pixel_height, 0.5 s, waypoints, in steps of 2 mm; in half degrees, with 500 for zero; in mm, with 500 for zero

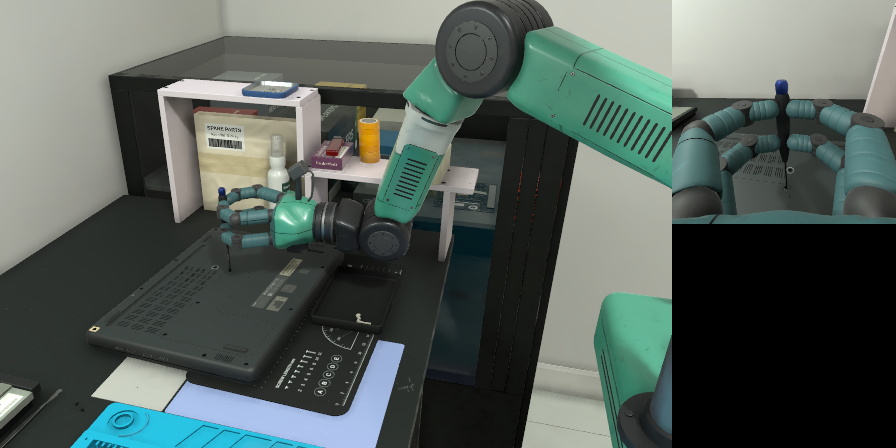R -175 373 803, -98 0 19, 19 0 98, 5, tips 19 -11 130, 18 10 130, -18 10 130, -18 -11 130. Camera 1280, 0 44 90, 100 0 0

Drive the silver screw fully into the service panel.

R220213452500544499495t500509495i500480484m500480484r500520487
